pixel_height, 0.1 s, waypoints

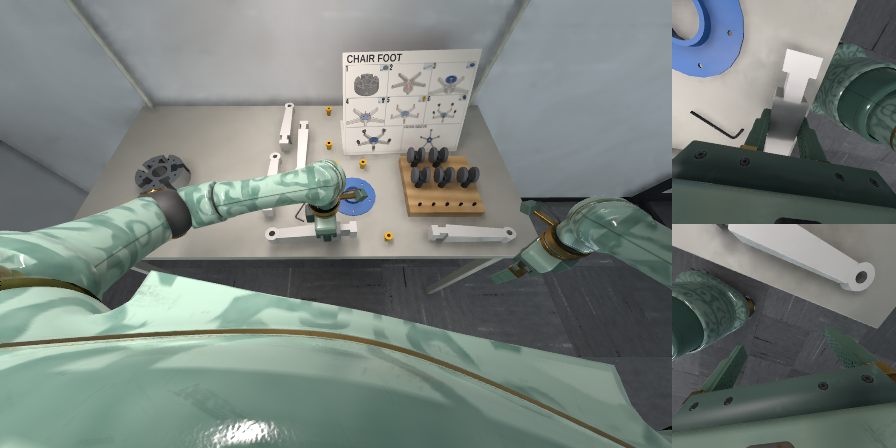R 425 522 163, -1 100 -1, 83 1 56, 110. L -24 549 266, 1 100 0, 6 0 -100, 36. Base. Camera 618, 0 89 46, 100 0 0

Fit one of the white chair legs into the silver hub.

R512263096 L293219089500455500490
